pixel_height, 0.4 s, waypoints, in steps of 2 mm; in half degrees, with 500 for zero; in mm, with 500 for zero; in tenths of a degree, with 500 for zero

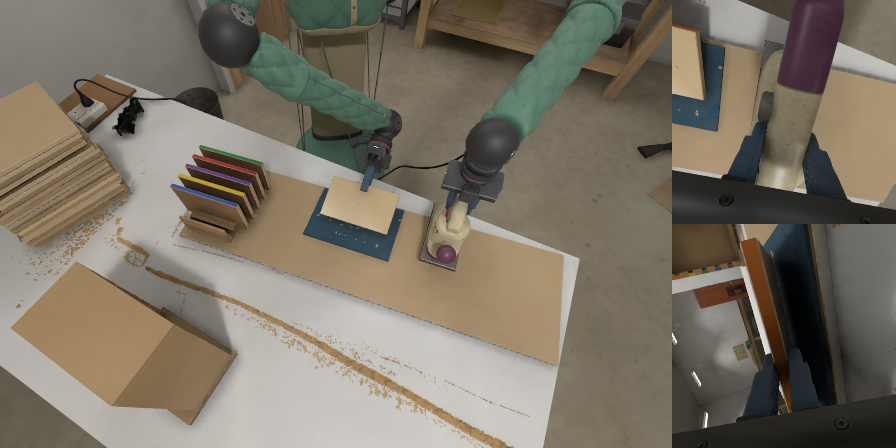R 59 809 575, -34 32 -89, 11 95 30, 11. L 265 678 428, 0 100 0, 94 0 -35, 34. Base. Camera 1669, -3 87 49, 100 3 0

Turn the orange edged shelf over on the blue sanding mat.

R364186434500499502489 L459204498500500500490 B500500500
